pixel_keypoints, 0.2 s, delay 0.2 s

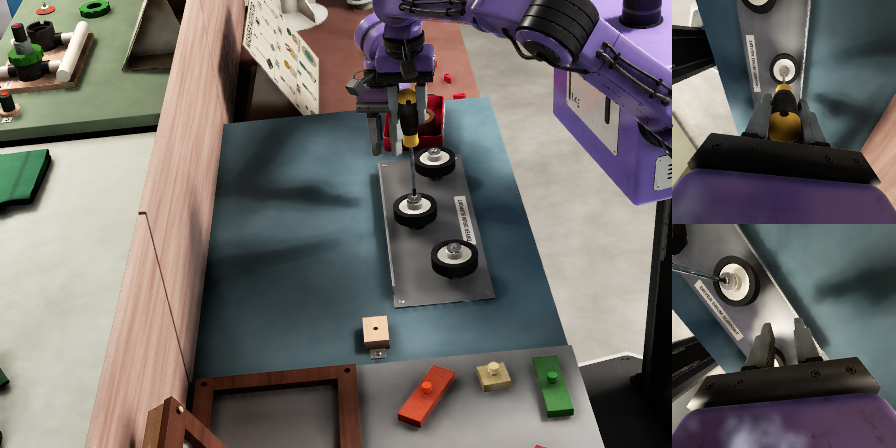R 97 -143 1968, 8 96 26, -89 -5 46, 30. L 126 -191 1795, 10 81 58, -98 -1 18, 35. Base. Camera 1123, -10 -81 -57

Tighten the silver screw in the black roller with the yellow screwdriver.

R545293500 L567245501560333504582341498 B500500500
